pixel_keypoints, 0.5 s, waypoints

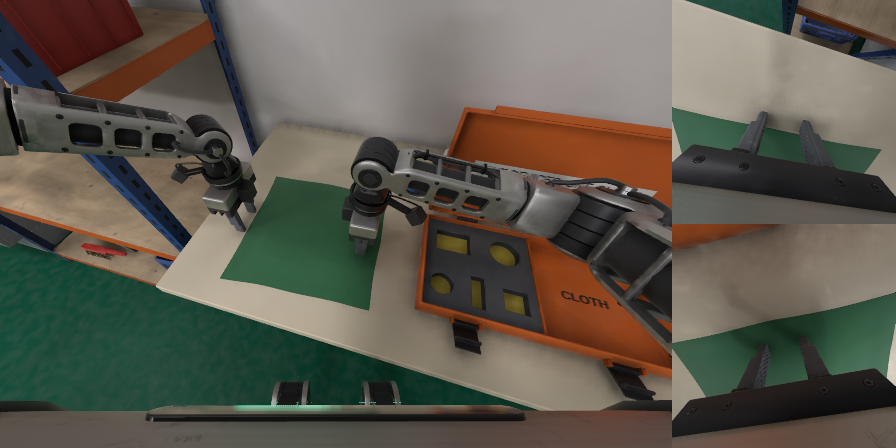R 58 34 535, 0 59 81, -24 79 -57, 41. L -209 -15 573, 0 59 81, 23 -79 57, 46. Base. Head 0 54. Camera 466, 0 -59 -81

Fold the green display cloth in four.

R530468508525512493522533520 L389432506410481488405496522 B499500500
